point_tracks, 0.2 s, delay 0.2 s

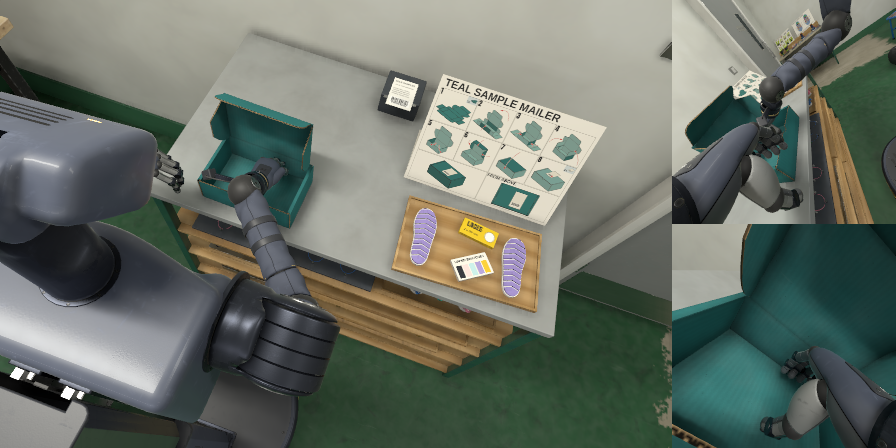R -191 -113 1182, -4 30 95, 33 -90 30, 68, tips 19 2 124, 21 85 125, 4 85 125, -13 85 121, -27 87 109. L -406 -83 1010, 15 44 88, -99 10 12, 60, tips 15 -9 125, 21 -84 125, 4 -84 125, -13 -85 121, -28 -87 109. Base. Camera 1856, 10 -46 -88
0: (259.4, 162.4, 1.068)
1: (258.8, 195.7, 1.169)
2: (271.0, 167.7, 1.195)
3: (0.019, 0.002, 0.124)
4: (0.021, 0.085, 0.125)
5: (0.004, 0.085, 0.125)
6: (-0.013, 0.085, 0.121)
7: (-0.027, 0.087, 0.109)
10: (131.2, 157.9, 0.904)
11: (144.2, 189.3, 1.015)
12: (176.7, 185.7, 1.005)
13: (0.015, -0.009, 0.125)
14: (0.021, -0.084, 0.125)
15: (0.004, -0.084, 0.125)
16: (-0.013, -0.085, 0.121)
17: (-0.028, -0.087, 0.109)
base: (0.000, 0.000, 0.000)

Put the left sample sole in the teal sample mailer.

0: (262.7, 166.5, 1.032)
1: (261.9, 199.9, 1.132)
2: (272.4, 177.0, 1.157)
3: (0.017, 0.017, 0.124)
4: (0.021, 0.084, 0.126)
10: (131.8, 157.3, 0.905)
11: (144.6, 188.9, 1.016)
12: (177.1, 185.2, 1.007)
16: (-0.012, -0.086, 0.121)
17: (-0.027, -0.087, 0.109)
